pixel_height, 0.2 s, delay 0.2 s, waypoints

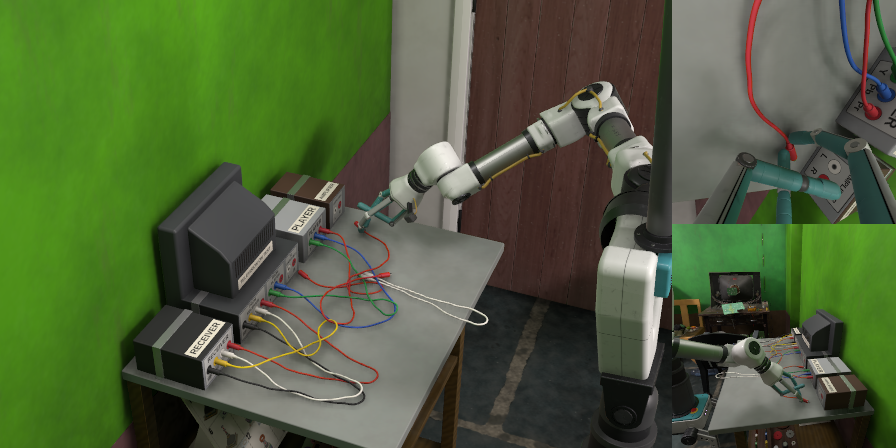R 61 1444 2110, -56 79 24, -72 -61 31, 40, tips 0 53 154, 12 7 200, -11 6 199. Base. Camera 1454, -1 56 83, 100 1 0

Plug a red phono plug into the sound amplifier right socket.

R365227011500521500501i500500500m500500501 B500500500
